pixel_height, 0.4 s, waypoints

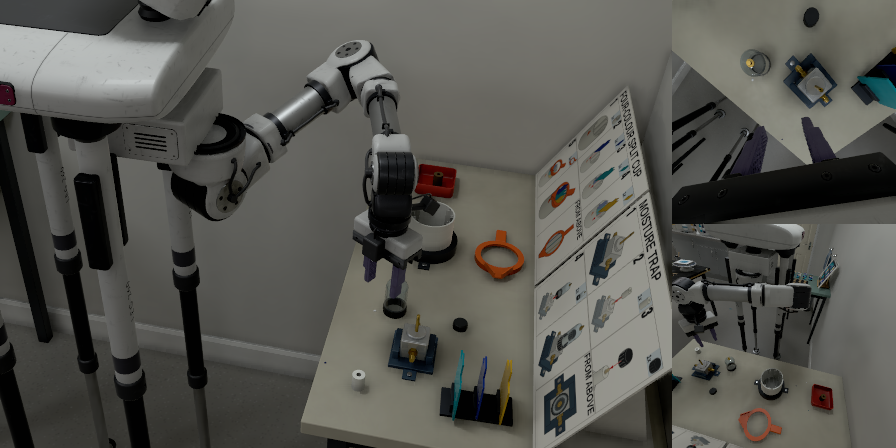R 119 890 1044, 0 100 2, 73 1 -69, 46. Base. Camera 1037, 3 59 80, 100 -4 0

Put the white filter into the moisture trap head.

R365326126499500500500 B500500500
